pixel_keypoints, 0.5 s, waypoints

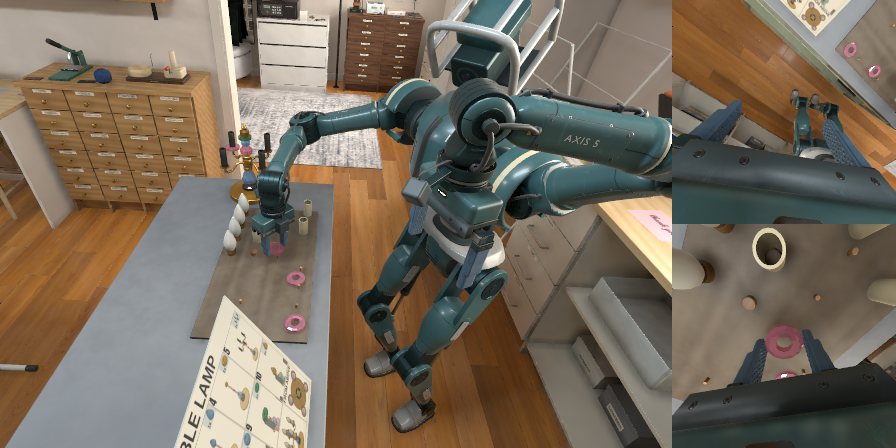R -170 63 1057, -6 78 62, 68 -42 60, 49. L 150 39 548, -6 78 62, -40 -58 71, 110. Base. Camera 763, 5 -78 -62

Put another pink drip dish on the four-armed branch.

R445403551441464547451450547 L622434500 B500500500
